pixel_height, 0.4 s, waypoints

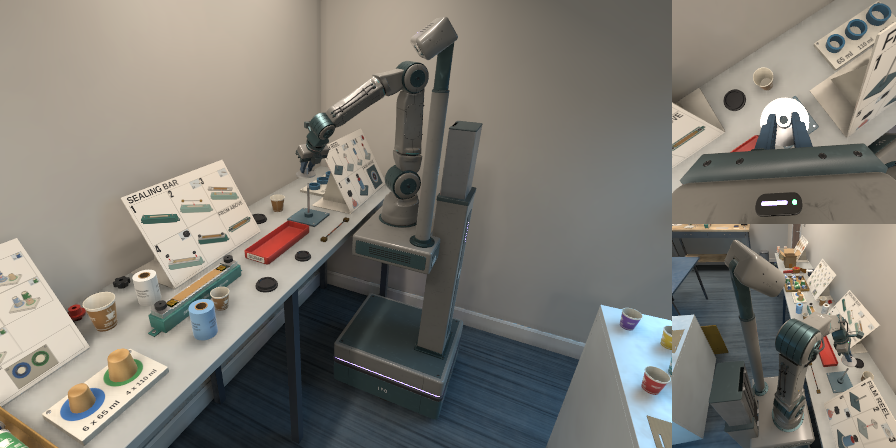R -109 474 1445, -30 83 48, 84 -1 54, 21. Base. Camera 694, 1 44 90, 100 -1 0

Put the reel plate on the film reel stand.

R317176198499492499479 B500500500
